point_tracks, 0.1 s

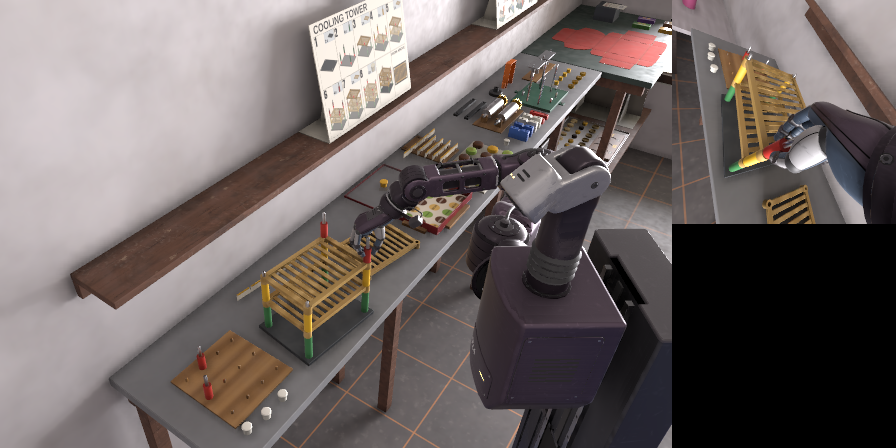R 74 62 1361, -1 79 62, -100 4 -6, 12, tips 13 27 104, 20 52 105, 5 51 105, -8 36 47, -18 35 43. Base. Camera 1090, 1 -79 -61
0: (369.0, 208.2, 1.287)
1: (373.4, 249.4, 1.362)
2: (359.8, 249.9, 1.360)
3: (0.013, 0.027, 0.104)
4: (0.020, 0.052, 0.105)
5: (0.005, 0.051, 0.105)
6: (-0.008, 0.036, 0.047)
7: (-0.018, 0.035, 0.043)
base: (0.000, 0.000, 0.000)

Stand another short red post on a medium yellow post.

0: (368.9, 208.4, 1.287)
1: (373.8, 249.5, 1.362)
2: (359.3, 250.1, 1.360)
3: (0.013, 0.025, 0.105)
4: (0.020, 0.054, 0.105)
5: (0.005, 0.053, 0.105)
6: (-0.009, 0.036, 0.046)
